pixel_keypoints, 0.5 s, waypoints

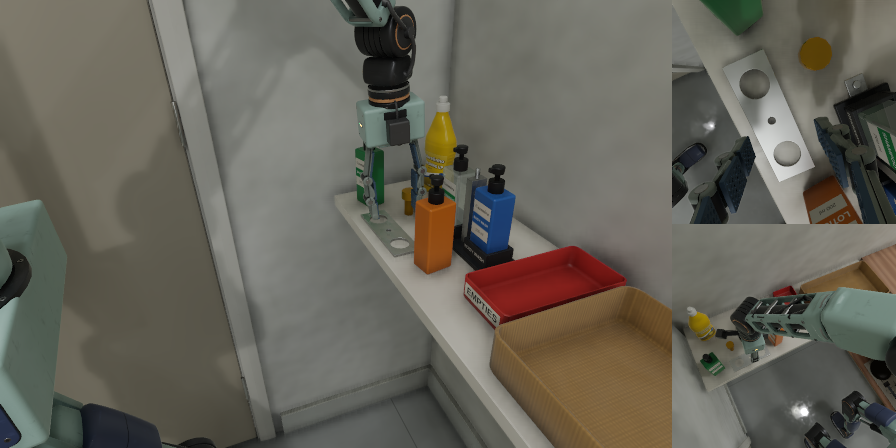R 104 -38 759, 12 83 54, 98 -20 8, 65. Camera 421, -6 -86 -50

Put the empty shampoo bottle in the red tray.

R562314378561414431597409384
